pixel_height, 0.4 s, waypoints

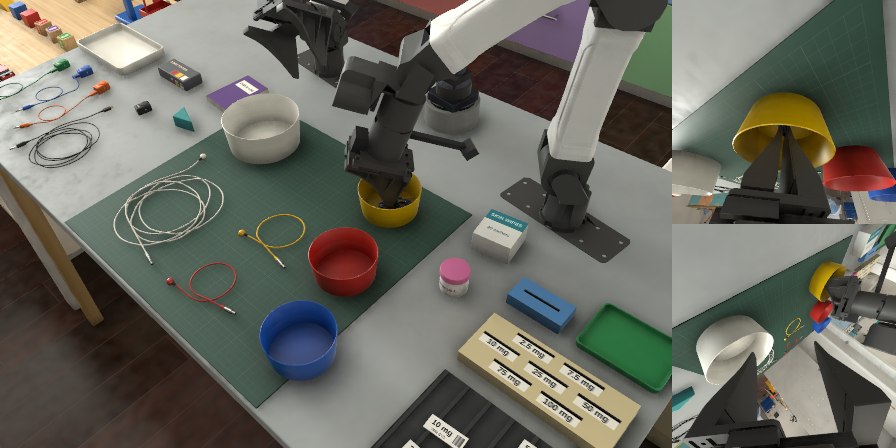R -87 557 944, 0 64 -77, 68 -56 -47, 75. L 41 669 715, -33 94 0, -1 0 -100, 5. Camera 689, -5 71 70, 100 7 0

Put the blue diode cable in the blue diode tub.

L387175075499495508496
